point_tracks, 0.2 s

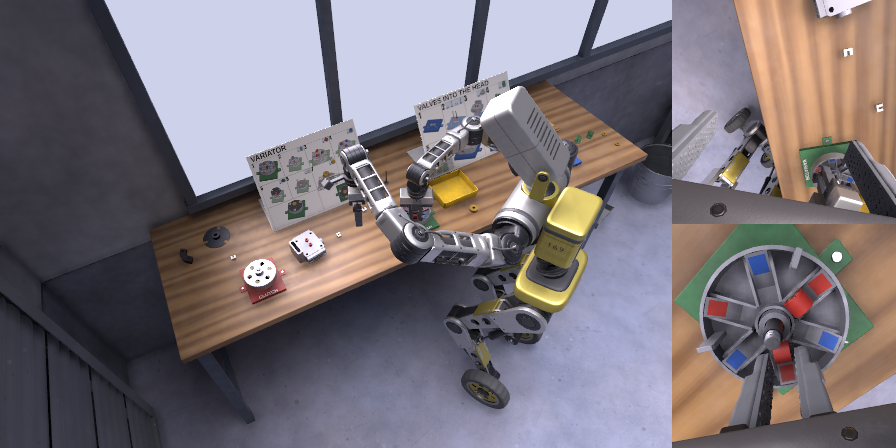R 285 -30 1700, 9 64 77, 99 2 -13, 20. L 68 -50 1448, 9 64 77, -1 -77 64, 110. Base. Camera 1371, -9 -63 -77
0: (415.6, 191.8, 1.608)
1: (408.6, 214.7, 1.703)
2: (419.7, 214.8, 1.698)
10: (354.8, 179.2, 1.356)
11: (356.3, 191.4, 1.489)
12: (358.0, 223.2, 1.406)
base: (0.000, 0.000, 0.000)

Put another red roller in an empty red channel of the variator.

0: (415.8, 191.7, 1.607)
1: (407.7, 214.6, 1.702)
2: (421.2, 214.8, 1.696)
